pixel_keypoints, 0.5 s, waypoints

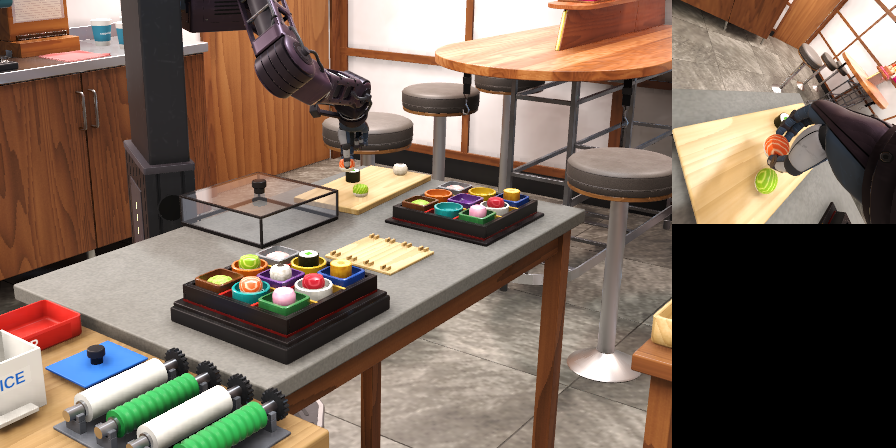R 25 -139 2036, 1 95 32, 4 -32 95, 27, tips 13 20 104, 20 59 105, 5 58 105, -8 35 51, -18 34 47. Base. Camera 607, -1 -95 -32

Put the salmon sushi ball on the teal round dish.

R578338430576427434576421428t500504499i500499500m500498500r500500500l500500501 B500500500
